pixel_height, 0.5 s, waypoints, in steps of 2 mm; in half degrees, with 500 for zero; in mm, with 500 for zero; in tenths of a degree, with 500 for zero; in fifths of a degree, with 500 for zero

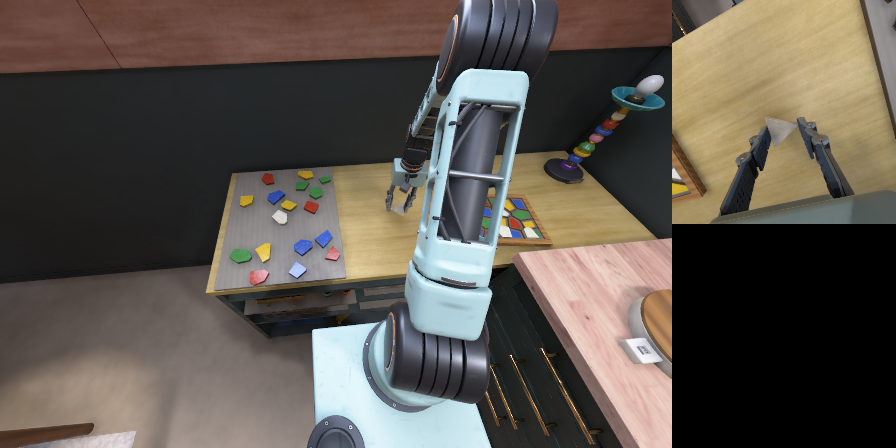R 218 642 540, -1 100 -1, -100 0 8, 48. Base. Head -6 54. Camera 1540, 0 81 58, 100 0 0

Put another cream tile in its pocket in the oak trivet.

R436200449501562499492 B500500500 E500499
